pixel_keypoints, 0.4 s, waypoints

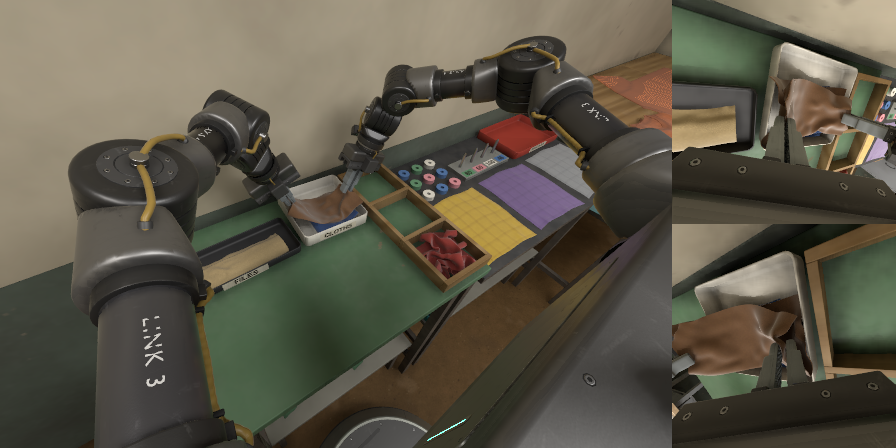R 30 -99 828, -40 75 53, 77 -5 64, 8. L -116 -61 739, 25 40 88, 82 -57 2, 3. Base. Camera 615, 5 -67 -74

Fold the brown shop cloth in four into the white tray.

R527393507506449509510450502 L427419487452457489446463489
